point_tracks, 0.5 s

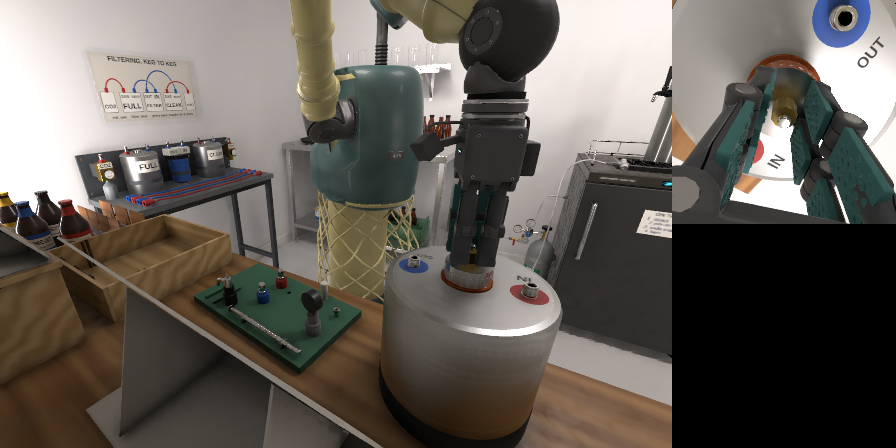R 172 27 388, 1 93 37, 21 -36 91, 23. Camera 1219, -1 -93 -38
0: (485.7, 148.3, 0.344)
1: (473.1, 251.9, 0.369)
2: (466.5, 237.3, 0.408)

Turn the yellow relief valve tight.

0: (484.8, 148.9, 0.345)
1: (487.5, 248.7, 0.378)
2: (451.6, 240.6, 0.401)
